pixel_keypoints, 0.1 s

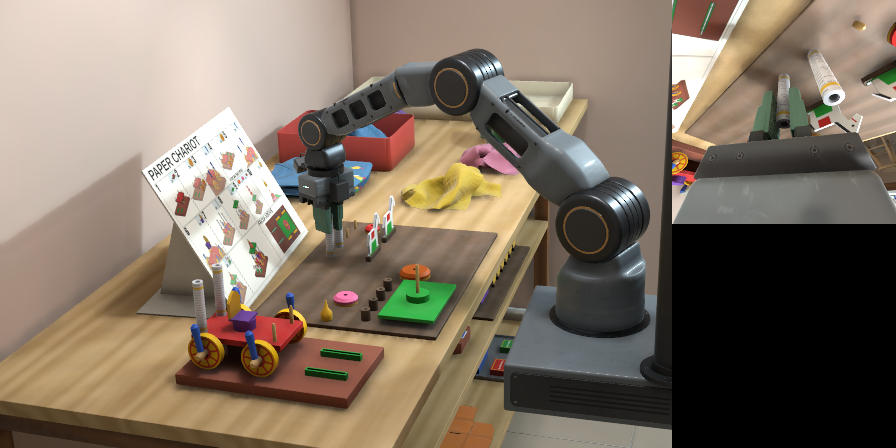R -14 0 2132, 5 94 35, 76 -26 60, 15. Base. Camera 815, -5 -94 -35

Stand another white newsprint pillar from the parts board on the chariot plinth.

R488396497486489498497483497 B500500500
